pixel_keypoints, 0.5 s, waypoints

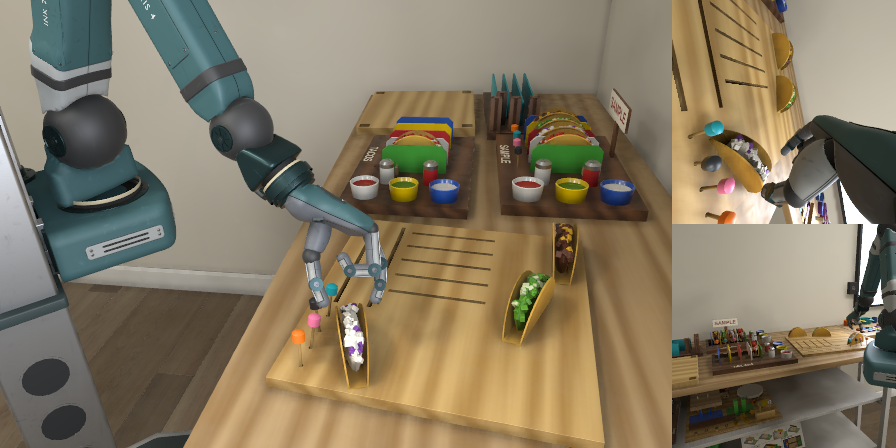R 16 85 676, 7 100 -6, 100 -7 1, 30, tips 15 16 124, 15 79 125, 6 43 74. Base. Camera 495, -6 -88 -46

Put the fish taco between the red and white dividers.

R500456507484604506529599506t500500500i500500500m500500500 B500500500
